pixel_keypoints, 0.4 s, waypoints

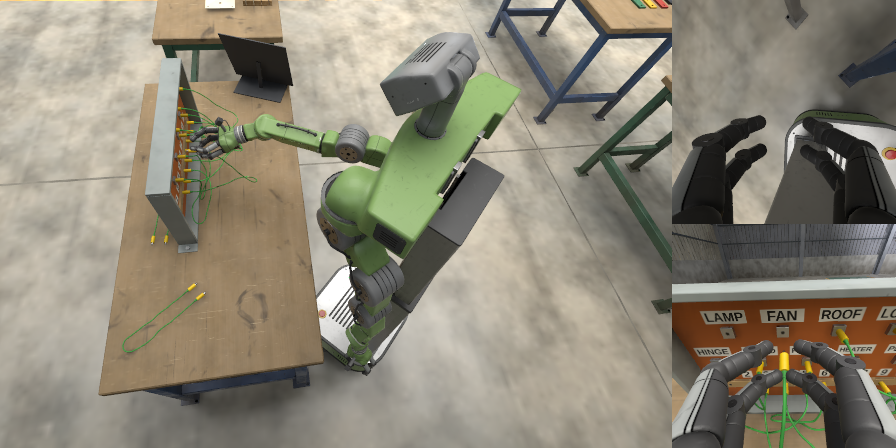R -483 -268 1256, -97 24 10, -16 -86 48, 22, tips 18 -19 147, 18 19 147, -18 9 144, -18 -9 144. L 99 569 1465, 7 70 71, -80 -39 46, 40, tips 18 28 147, 18 -28 147, -18 -28 147, -18 28 147. Base. Camera 2112, 8 -49 -87

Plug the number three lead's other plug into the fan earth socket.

R388371497356391498357377499t500500500i500500501m500493497r500507497 L522688500516700502530715498t500500500i500500500m500500500r500500500 B500500500
